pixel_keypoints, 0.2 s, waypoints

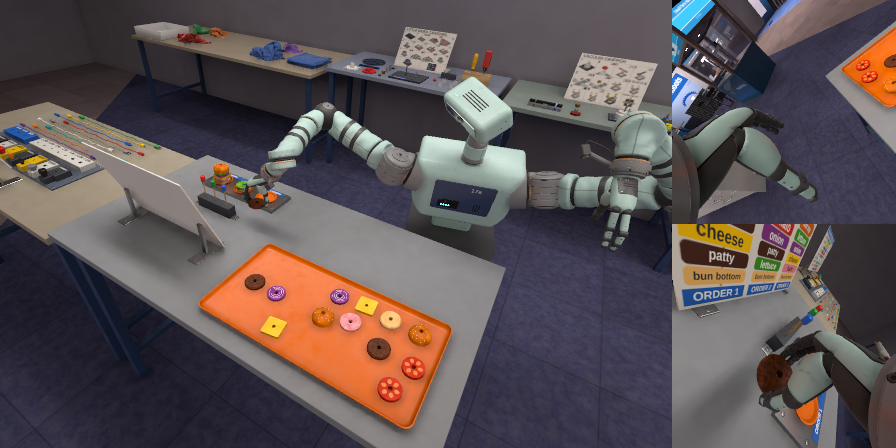R -262 -73 1228, -5 80 60, -92 -28 29, 54, tips 13 7 104, 18 73 105, 3 73 105. L 550 13 766, -4 79 61, 28 -57 77, 81, tips 13 10 103, 18 -89 104, 3 -90 105. Base. Camera 782, 4 -79 -61

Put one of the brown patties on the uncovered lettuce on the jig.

R416409521425461520412453521t500505500i500498500m500499500 L793433499 B500500500
